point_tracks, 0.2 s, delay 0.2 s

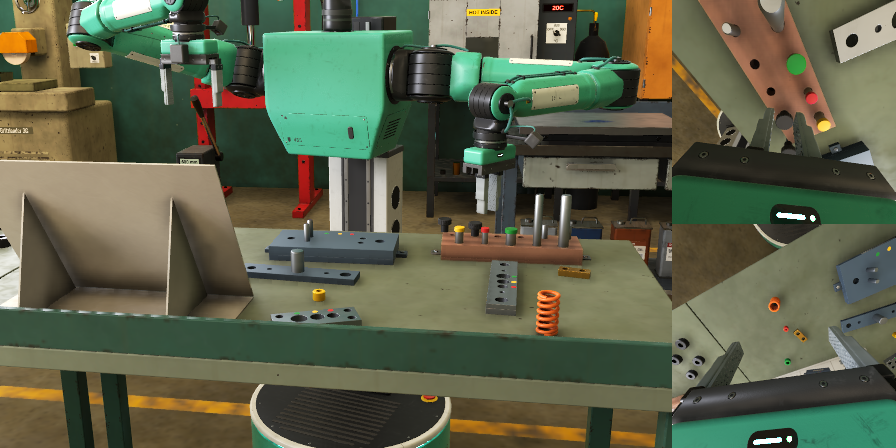R -296 -257 1559, 2 96 27, 91 10 -41, 110. L 305 -36 1514, 1 96 27, -74 19 -65, 26. Base. Camera 474, -2 -96 -27
0: (187.8, 39.1, 1.527)
1: (166.3, 97.8, 1.586)
2: (218.3, 99.8, 1.532)
10: (489.4, 145.9, 1.482)
11: (479.7, 207.1, 1.499)
12: (493.5, 203.2, 1.529)
base: (0.000, 0.000, 0.000)

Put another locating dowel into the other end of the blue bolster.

0: (187.8, 39.5, 1.527)
1: (166.2, 98.1, 1.586)
2: (218.2, 100.2, 1.533)
10: (538.0, 145.9, 1.474)
11: (524.1, 206.2, 1.502)
12: (545.2, 204.7, 1.511)
